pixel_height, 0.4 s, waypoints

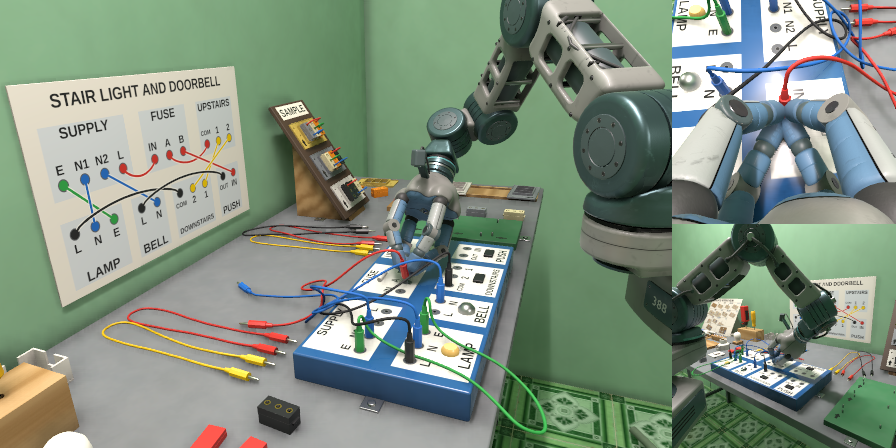R 101 324 727, -37 66 -66, -39 54 75, 1, tips 0 -12 159, 13 0 159, 0 8 158, -11 0 158. Base. Camera 396, -2 33 94, 100 5 0

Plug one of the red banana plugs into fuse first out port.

R410258072500500500499t500509496i488500494m500489494r510500495 B500500500
